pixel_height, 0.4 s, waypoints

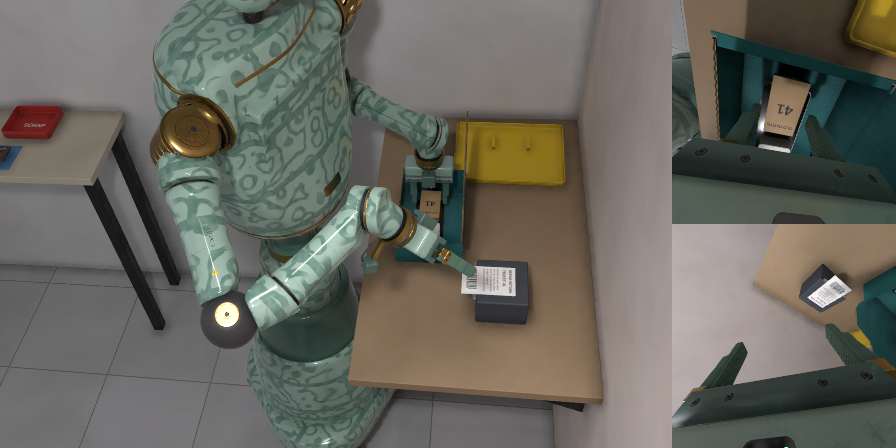R 94 1092 880, 64 76 7, -51 36 78, 110. L 93 1371 1299, 0 100 -1, 99 0 -14, 63. Base. Camera 1424, -8 74 67, 99 10 0

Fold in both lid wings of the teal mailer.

R447257332 L427164125501500500492 B500500500
